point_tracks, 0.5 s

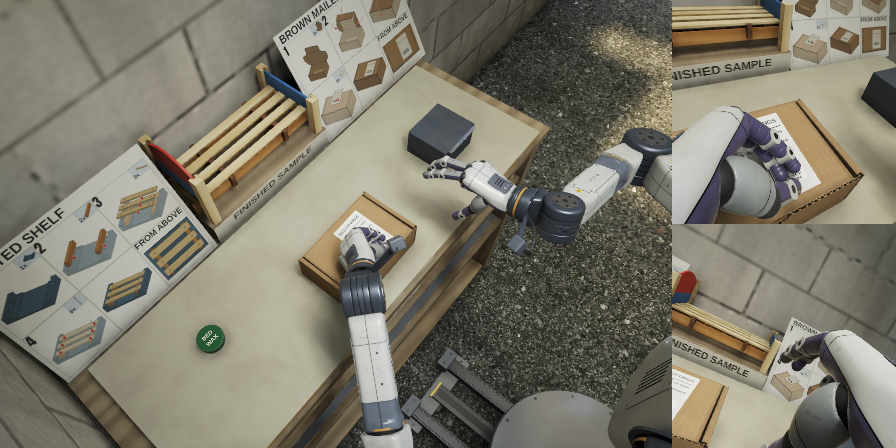R 216 -60 1042, -56 13 82, -55 -80 -25, 90, tips 15 -6 124, 24 99 126, 6 99 126, -10 41 66, -22 39 59. L 94 41 1088, 55 -1 83, 64 65 -41, 2, tips 15 -38 124, 23 -55 125, 6 -55 125, -10 -40 66, -21 -39 60. Camera 1077, -6 -51 -86
0: (492.3, 180.8, 0.944)
1: (457.2, 215.1, 1.056)
2: (429.6, 169.9, 1.029)
3: (0.015, -0.006, 0.124)
4: (0.024, 0.099, 0.126)
5: (0.006, 0.099, 0.126)
6: (-0.010, 0.041, 0.066)
7: (-0.022, 0.039, 0.059)
10: (349.9, 245.3, 0.988)
11: (384.0, 246.2, 1.083)
12: (376.7, 239.0, 1.092)
13: (0.015, -0.038, 0.124)
14: (0.023, -0.055, 0.125)
15: (0.006, -0.055, 0.125)
16: (-0.010, -0.040, 0.066)
17: (-0.021, -0.039, 0.060)

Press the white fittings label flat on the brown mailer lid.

0: (505.4, 151.2, 0.948)
1: (470.2, 195.7, 1.050)
2: (441.0, 149.6, 1.034)
5: (0.006, 0.099, 0.125)
7: (-0.021, 0.039, 0.059)
10: (347.2, 244.4, 0.993)
11: (381.7, 245.6, 1.088)
12: (374.6, 238.7, 1.097)
15: (0.006, -0.054, 0.125)
16: (-0.011, -0.040, 0.066)
